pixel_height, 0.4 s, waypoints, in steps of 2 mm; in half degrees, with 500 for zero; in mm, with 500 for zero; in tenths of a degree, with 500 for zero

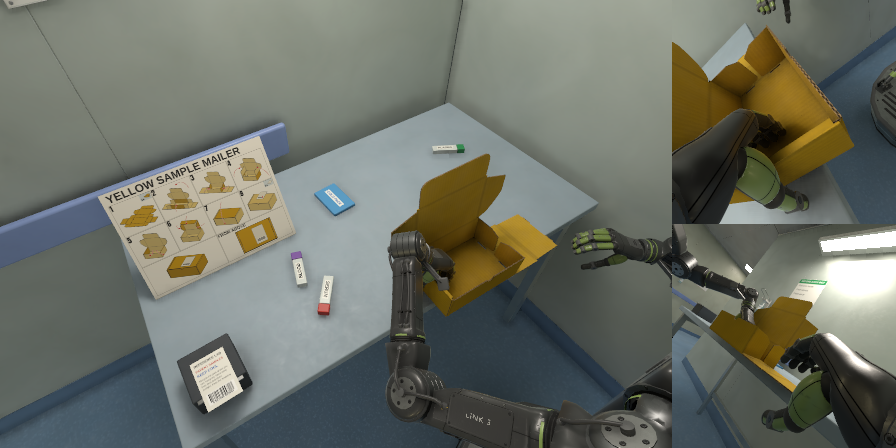R 619 894 633, -83 55 6, -54 -84 7, 67, tips 15 6 124, 21 88 126, 4 88 125, -12 89 121, -27 90 109. L 207 887 558, -6 100 -4, -86 -7 -51, 82, tips 15 3 124, 21 -94 126, 4 -94 125, -13 -91 122, -28 -92 108. Base. Camera 1687, -4 75 66, 100 5 0

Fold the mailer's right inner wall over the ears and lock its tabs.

R568269361506499529500t500501500i500500500m500500500r500499500l499500500 L431286395498500503499t501498500i500499500m500499500r500500500l500500500 B500500500
